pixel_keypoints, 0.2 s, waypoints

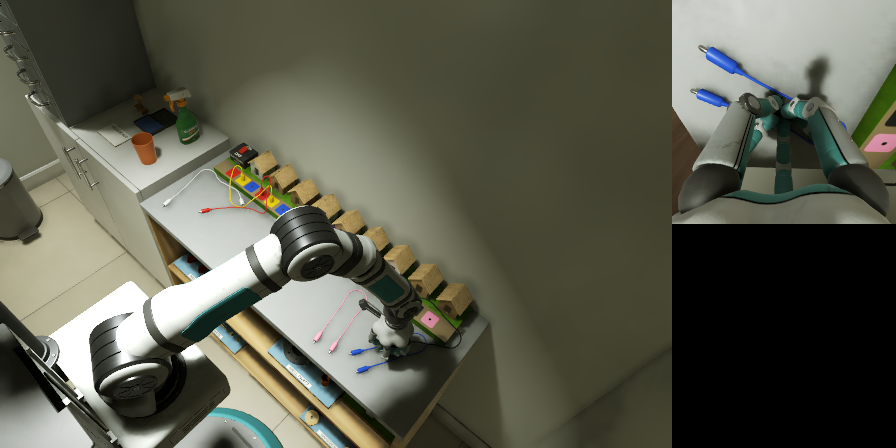R 142 335 1268, -6 64 77, 100 7 2, 19, tips 0 -17 148, 7 -2 143, 13 14 148, -10 12 147, -16 -2 147. Base. Camera 1203, 6 -64 -77

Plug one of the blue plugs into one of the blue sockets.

R558654503547684503556684503t500516491i491503494m486484489r511487491l517502490 B500501500
